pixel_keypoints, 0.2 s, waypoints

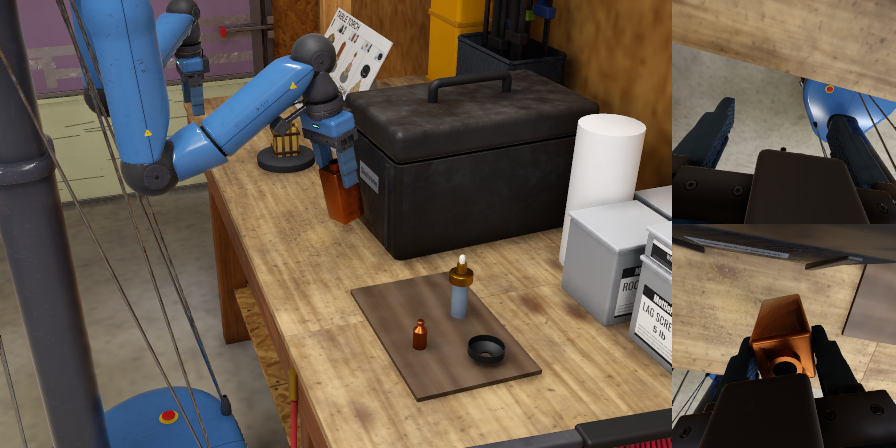R 4 -89 1367, 19 84 51, 63 29 -72, 54. L -351 -297 1875, 2 88 48, 37 44 -82, 94. Base. Camera 728, -1 -88 -47

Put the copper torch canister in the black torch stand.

R477322530477404526502414537 L352249500 B500500500
